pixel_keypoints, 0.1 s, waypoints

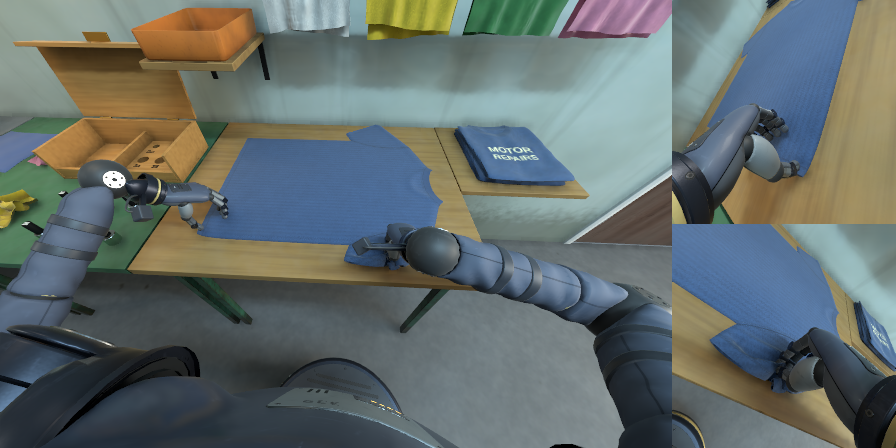R 134 78 551, 0 62 79, 6 -78 62, 0, tips 16 45 122, 21 57 126, 4 53 124, -12 49 122, -28 52 109. L -338 -11 609, 1 61 79, -75 53 -40, 50, tips 15 -14 124, 21 -79 125, 4 -79 125, -13 -80 122, -28 -81 110. Base. Head 12 52. Camera 1296, 0 -62 -78

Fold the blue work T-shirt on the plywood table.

R564502507553552505553542505t505534479i499475488m501490495r500500500l500500500 L354445508366502509388484504t500500500i500500500m500501500r500500500l500500500 E497499
